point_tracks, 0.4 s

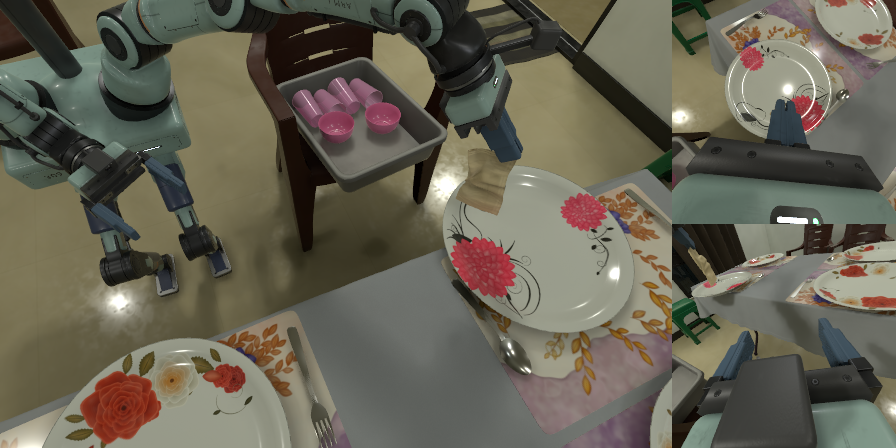R -289 -26 592, 83 55 -9, -53 73 -43, 94. L 242 -104 519, 62 61 50, -41 79 -46, 2. Camera 1333, 2 -50 -87
0: (96.6, 166.1, 0.603)
1: (179.6, 182.5, 0.616)
2: (126.7, 232.8, 0.567)
10: (470.5, 80.4, 0.459)
11: (506.1, 154.4, 0.514)
12: (509.2, 143.5, 0.524)

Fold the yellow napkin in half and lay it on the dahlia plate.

0: (96.6, 166.1, 0.603)
1: (179.6, 182.4, 0.617)
2: (126.8, 232.7, 0.567)
10: (471.0, 96.1, 0.462)
11: (510.1, 169.2, 0.510)
12: (513.6, 159.3, 0.519)
